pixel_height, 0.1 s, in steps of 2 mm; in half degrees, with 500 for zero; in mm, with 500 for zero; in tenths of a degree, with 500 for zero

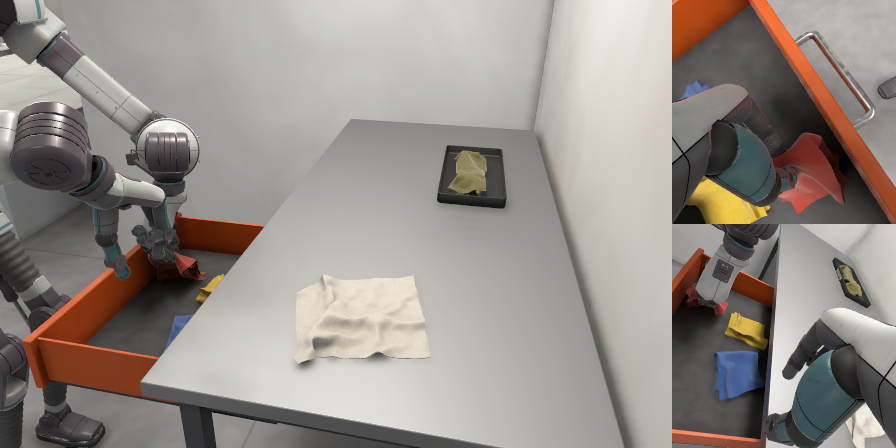R -309 431 755, 0 100 1, 50 0 87, 31, tips 21 23 153, 22 93 154, 9 55 92. L -373 613 1096, 8 86 51, 22 -51 83, 0, tips 24 -49 151, 25 -70 153, 9 -56 78. Base. Camera 1435, 0 44 90, 100 0 0

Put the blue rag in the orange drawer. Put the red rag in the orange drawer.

R140257502500500500501t500500500i499500500m500500500 L170259406501500498500t500483494i503516494m500501501 B500500500
